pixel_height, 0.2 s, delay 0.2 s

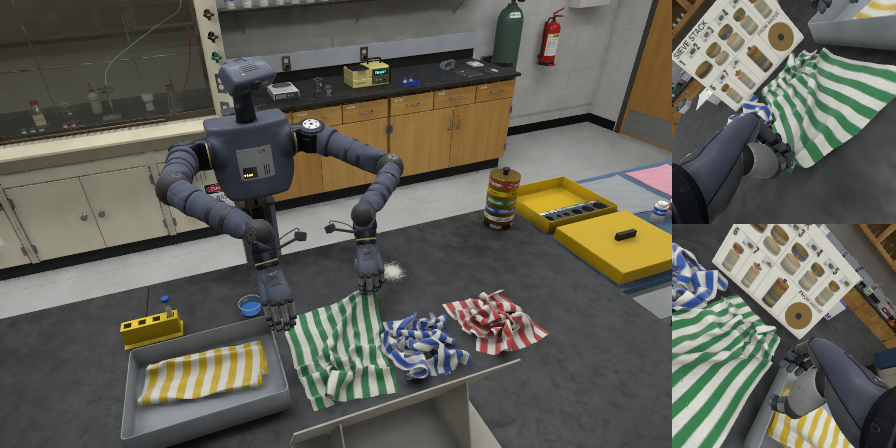R -168 768 809, -1 100 0, 39 1 -92, 43, tips 15 18 124, 21 76 125, 4 76 125, -13 77 122, -27 79 109. L 39 837 982, -1 100 0, -8 0 100, 0, tips 13 -40 125, 22 -48 125, 4 -50 125, -13 -47 122, -28 -49 109. Base. Camera 899, -3 52 85, 100 5 0

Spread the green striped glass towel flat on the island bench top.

R283316132500500500501t500500500i500500500m500500500r500500500l500500500 L362289063500500500500t504475490i497513494m500506497r500500500l500500500 B500500534
